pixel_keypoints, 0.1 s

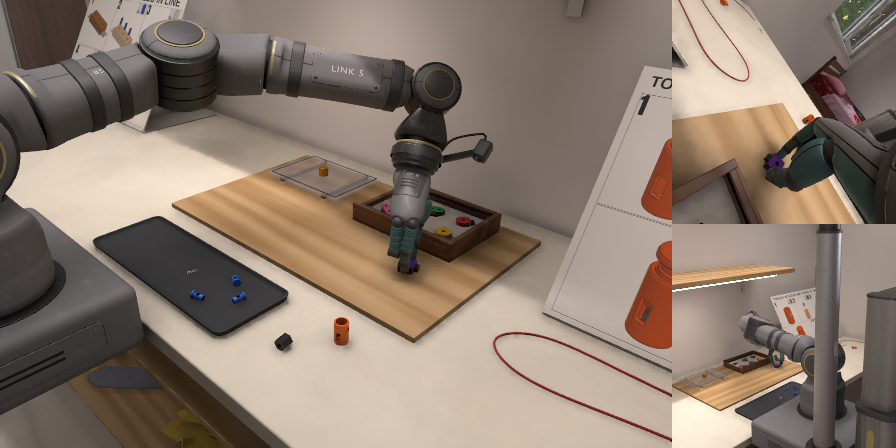R 92 45 730, -1 88 47, -39 43 -82, 8, tips 13 24 105, 13 53 106, 6 37 62. Base. Camera 1165, 1 -88 -47

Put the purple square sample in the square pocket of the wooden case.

R577422500572545495568556505t501513496i502487495m500500497 B500500500
